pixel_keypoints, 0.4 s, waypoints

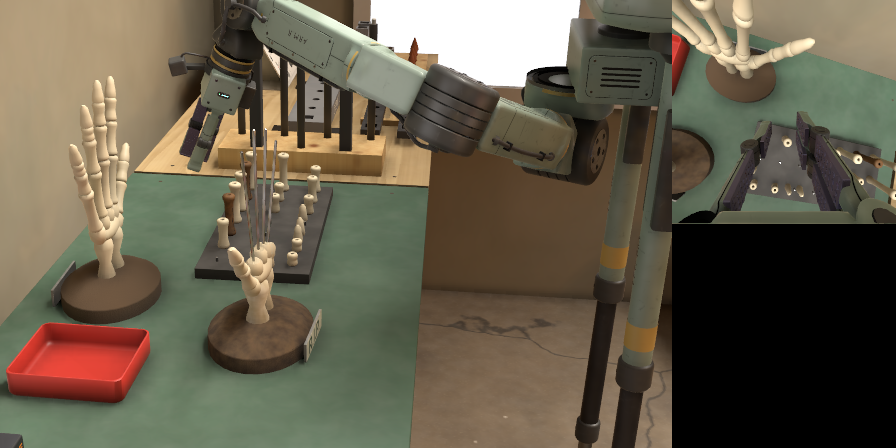R -213 -108 1492, -38 82 43, -12 -50 85, 31. Base. Camera 1491, 1 -92 -40

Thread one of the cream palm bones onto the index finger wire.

R430325599395421595402405594 B500500500
